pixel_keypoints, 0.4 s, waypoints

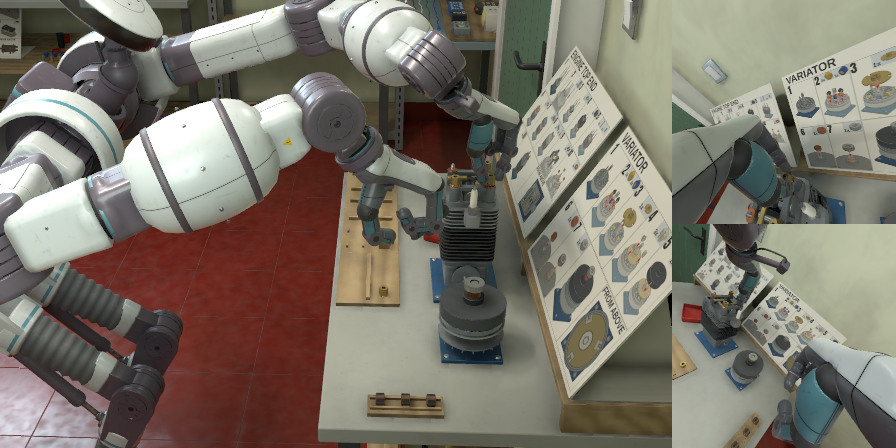R 96 26 1187, 1 87 49, 96 -15 24, 9, tips 24 37 133, 26 79 135, 9 54 93. L 275 -92 1472, 6 86 51, -85 31 -42, 2, tips 20 -42 153, 27 -71 156, 9 -56 86. Base. Camera 896, -1 -87 -49

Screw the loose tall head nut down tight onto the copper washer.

R568412500554528500576523501t500500500i500500500m500500500 L656328500650424501657419500t495485498i505512497m500500500
